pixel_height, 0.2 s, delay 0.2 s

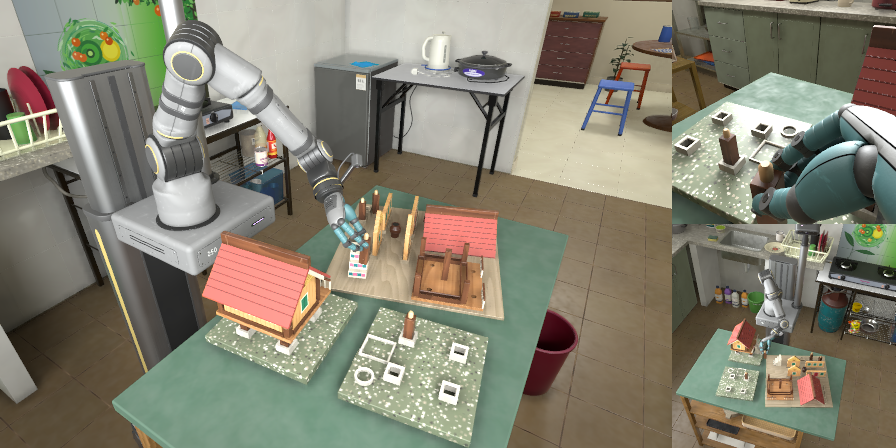R 53 484 723, 67 71 -22, -31 0 -95, 12, tips 13 27 106, 18 52 107, 3 52 107. Base. Camera 641, 0 52 85, 100 1 0

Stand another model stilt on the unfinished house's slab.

R373281139500506500488t501519494i499490497m501491496 B500500500
